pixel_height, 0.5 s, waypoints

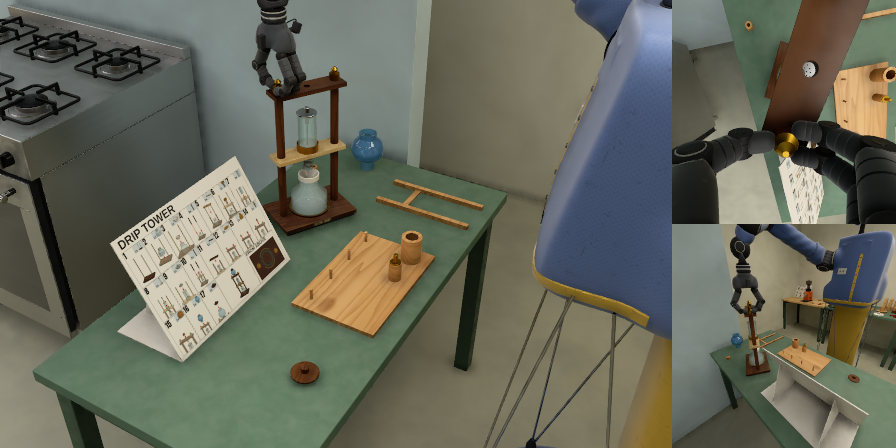R -143 745 1651, 1 100 0, 71 0 -71, 15, tips 0 -20 158, 15 17 158, -15 18 158. Base. Camera 1136, 0 57 82, 100 0 0

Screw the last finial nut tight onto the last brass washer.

R277090391499535500486t500512494i500492497m500493498 B500501500
